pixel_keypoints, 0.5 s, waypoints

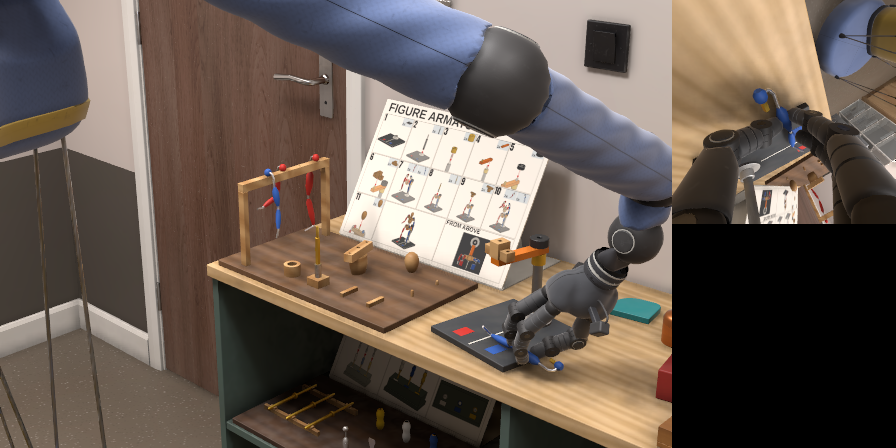R 309 194 1705, -45 67 59, -89 -28 -36, 11, tips 0 -13 176, 15 14 181, -15 27 178. Base. Camera 825, -1 -94 -35

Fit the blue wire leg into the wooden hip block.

R738611501699685499689681501t500505498i500491497m500500500
